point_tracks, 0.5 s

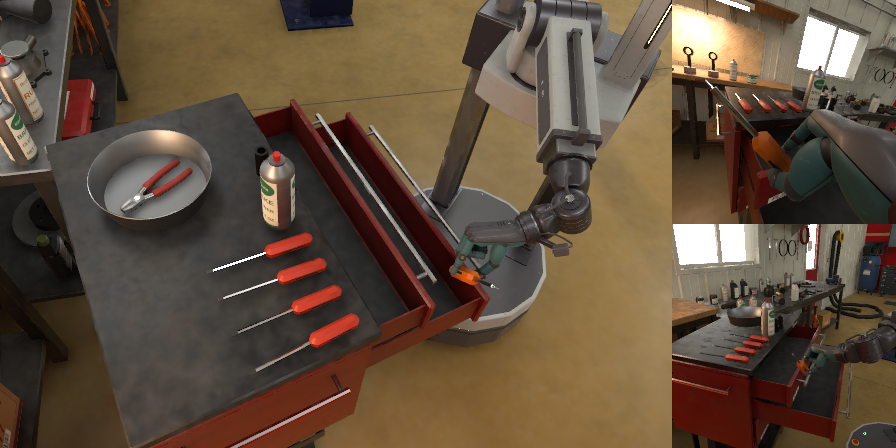R 248 94 1059, -45 80 38, -89 -45 -12, 6, tips 16 27 122, 16 64 122, 7 33 70, -8 29 64, -17 31 56. Camera 1902, 6 -59 -80
0: (496.6, 221.7, 1.013)
1: (467.4, 274.0, 1.060)
2: (456.0, 268.3, 1.057)
3: (0.016, 0.027, 0.122)
4: (0.016, 0.064, 0.122)
5: (0.007, 0.033, 0.070)
6: (-0.008, 0.029, 0.064)
7: (-0.017, 0.031, 0.056)

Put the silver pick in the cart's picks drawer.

0: (493.4, 233.9, 1.097)
1: (469.0, 272.6, 1.176)
2: (460.7, 268.9, 1.176)
3: (0.017, 0.044, 0.116)
4: (0.018, 0.050, 0.119)
5: (0.007, 0.033, 0.071)
6: (-0.008, 0.029, 0.063)
7: (-0.016, 0.031, 0.057)
